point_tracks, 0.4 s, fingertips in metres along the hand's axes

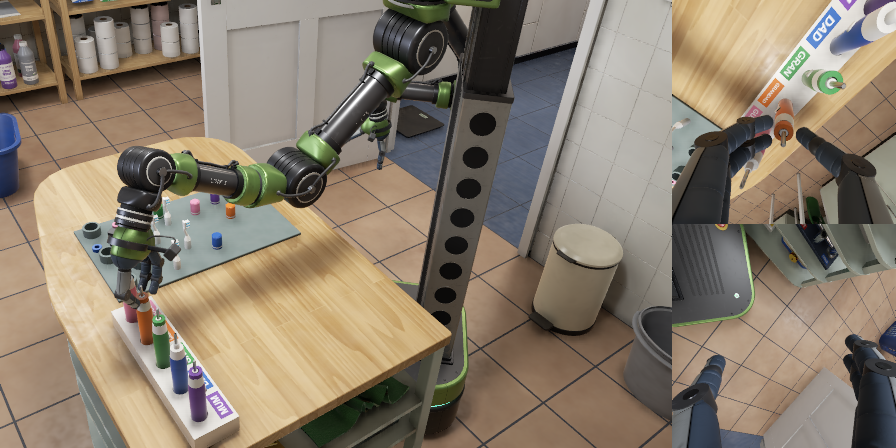R 72 -215 2069, -42 70 57, -90 -41 -16, 126, tips 0 -75 146, 12 74 147, -12 74 147. L -351 124 1190, -5 79 61, -31 57 -76, 25, tips 0 22 146, 12 -20 147, -12 -20 147. Base. Camera 1806, 6 -80 -59
0: (375.6, 124.3, 2.001)
1: (378.8, 164.4, 2.081)
2: (337.2, 144.6, 2.058)
3 thumb: (0.000, -0.075, 0.146)
4 index: (0.012, 0.074, 0.147)
5 middle: (-0.012, 0.074, 0.147)
10: (131.1, 240.4, 1.117)
11: (133.4, 300.1, 1.173)
12: (146.8, 284.0, 1.207)
13 thumb: (0.000, 0.022, 0.146)
14 index: (0.012, -0.020, 0.147)
15 middle: (-0.012, -0.020, 0.147)
base: (0.000, 0.000, 0.000)

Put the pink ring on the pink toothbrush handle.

10: (130.8, 237.2, 1.112)
11: (132.5, 298.2, 1.167)
12: (147.3, 280.4, 1.204)
13 thumb: (0.000, 0.024, 0.146)
14 index: (0.012, -0.022, 0.147)
15 middle: (-0.012, -0.023, 0.147)
